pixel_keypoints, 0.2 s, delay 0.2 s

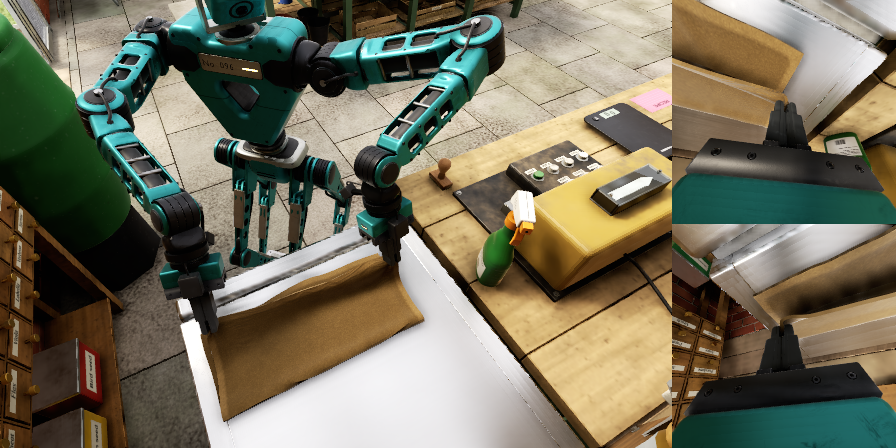R -227 179 676, 15 94 32, 97 -20 13, 4. L 111 65 756, 20 77 61, 80 -49 34, 4. Camera 697, -3 -62 -79

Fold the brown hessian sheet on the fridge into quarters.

R354561516363653510380647511 L540474522554538521544548519
